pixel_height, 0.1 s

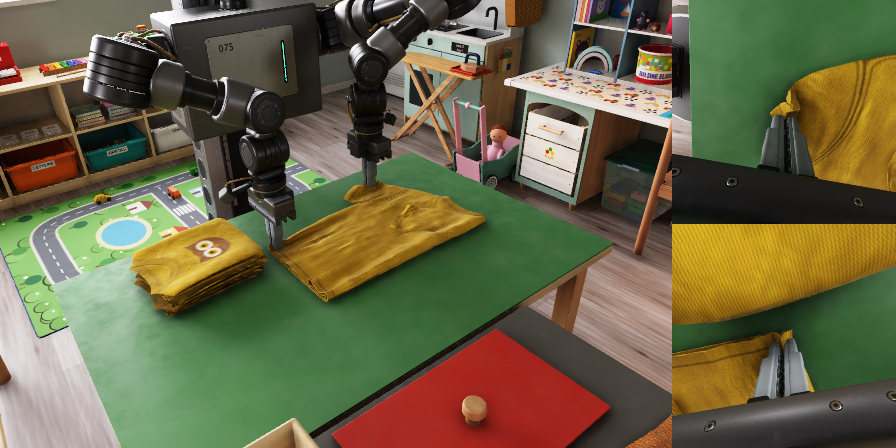R -154 608 933, 0 100 0, -58 -1 81, 4. L 52 599 1175, 0 100 0, 59 0 -81, 3. Base. Camera 626, -3 52 85, 100 5 0

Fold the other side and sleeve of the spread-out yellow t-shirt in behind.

R276240024504500502496 L372176043502500502497 B500500500
